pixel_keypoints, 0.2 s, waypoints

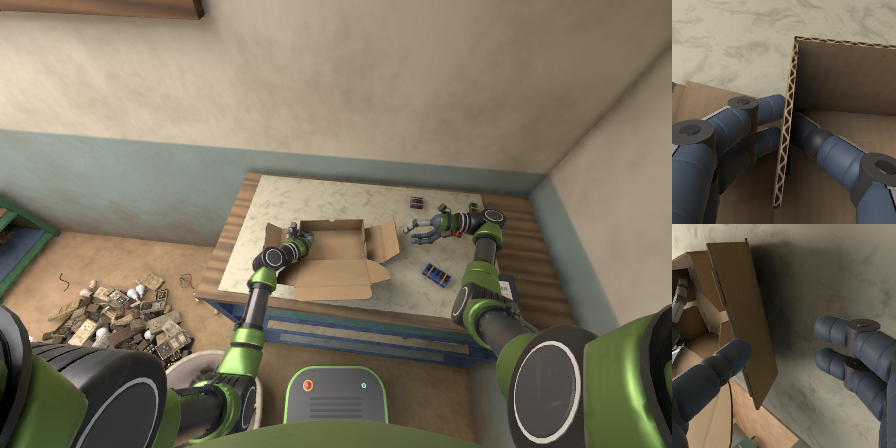R 263 37 896, -73 31 61, 67 47 57, 39, tips 0 -29 145, 12 27 147, -12 27 147. L -131 38 965, -3 -32 95, 100 -2 2, 0, tips 0 7 144, 12 -6 146, -12 -7 147. Base. Head 0 56. Camera 1718, 0 -56 -83

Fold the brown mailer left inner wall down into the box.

R600513550563517532571531542i500500499m500500500 L460536508468517507462517507t500476486i500521489m500521488 B500500500 E501500
